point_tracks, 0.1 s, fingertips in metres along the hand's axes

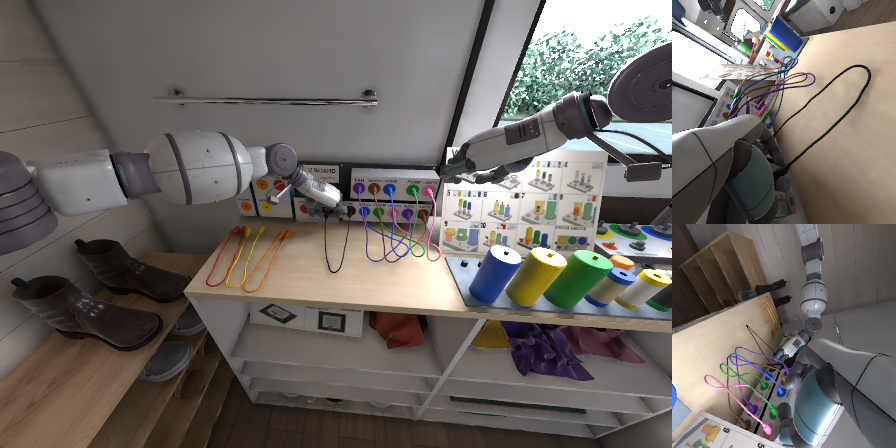R 279 -94 479, 6 26 96, -100 -4 7, 14, tips 24 34 133, 26 82 136, 9 54 93. L -30 -27 744, 4 50 87, -100 -5 7, 9, tips 24 -38 134, 26 -79 135, 9 -54 93. Base. Head 0 35. Camera 454, 0 -81 -58
0: (502.1, 146.0, 0.364)
1: (473.4, 179.2, 0.478)
2: (457.1, 178.8, 0.481)
3 thumb: (0.024, 0.034, 0.133)
4 index: (0.026, 0.082, 0.136)
5 middle: (0.009, 0.054, 0.093)
10: (322.8, 192.5, 0.640)
11: (321.7, 214.6, 0.745)
12: (330.3, 215.0, 0.743)
13 thumb: (0.024, -0.038, 0.134)
14 index: (0.026, -0.079, 0.135)
15 middle: (0.009, -0.054, 0.093)
base: (0.000, 0.000, 0.000)
head: (-0.002, 0.619)

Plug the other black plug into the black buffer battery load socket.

0: (502.1, 145.9, 0.364)
1: (473.5, 179.2, 0.478)
2: (457.0, 178.8, 0.481)
3 thumb: (0.024, 0.033, 0.133)
10: (322.8, 192.5, 0.640)
11: (322.1, 214.6, 0.745)
12: (329.8, 214.9, 0.743)
13 thumb: (0.024, -0.041, 0.134)
14 index: (0.026, -0.076, 0.135)
15 middle: (0.009, -0.055, 0.092)
